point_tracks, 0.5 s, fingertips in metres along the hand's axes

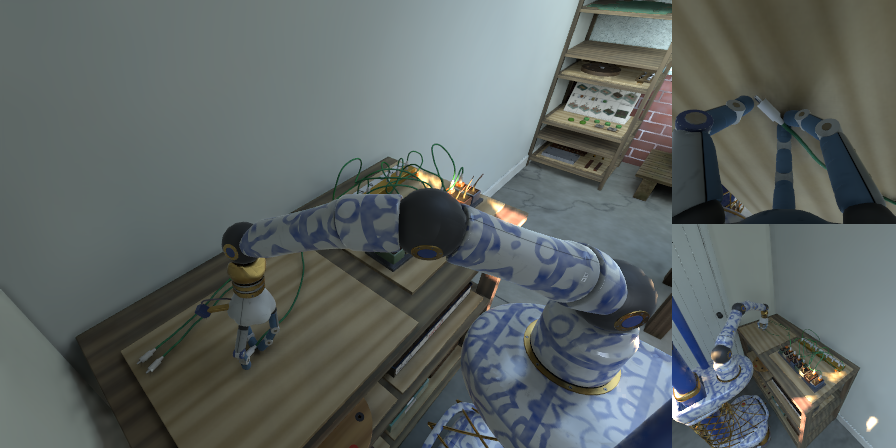R -166 254 756, -1 88 48, 24 -46 85, 27, tips 0 -47 146, 8 4 147, -8 5 147. Base. Camera 1537, -3 -78 -63
0: (250.1, 299.7, 0.699)
1: (250.8, 352.9, 0.736)
2: (260.4, 336.2, 0.776)
3 thumb: (0.000, -0.047, 0.146)
4 index: (0.008, 0.004, 0.147)
5 middle: (-0.008, 0.005, 0.147)
base: (0.000, 0.000, 0.000)

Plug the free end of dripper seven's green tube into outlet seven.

0: (265.2, 285.7, 0.767)
1: (251.7, 345.4, 0.736)
2: (260.6, 340.6, 0.781)
4 index: (0.007, 0.004, 0.146)
5 middle: (-0.007, 0.004, 0.147)
